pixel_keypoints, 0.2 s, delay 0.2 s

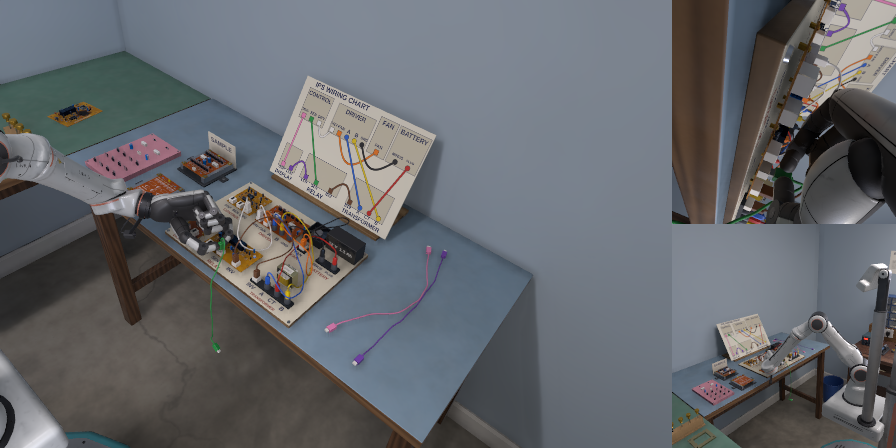R -279 56 1173, 71 68 -20, 63 -48 61, 0, tips 23 53 154, 26 82 157, 9 64 90, -14 61 80, -31 59 73. Base. Camera 1719, 11 -74 -66

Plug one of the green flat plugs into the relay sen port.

R358485504383537500390531499t503512494i502487493m500500501r500500499l501500500
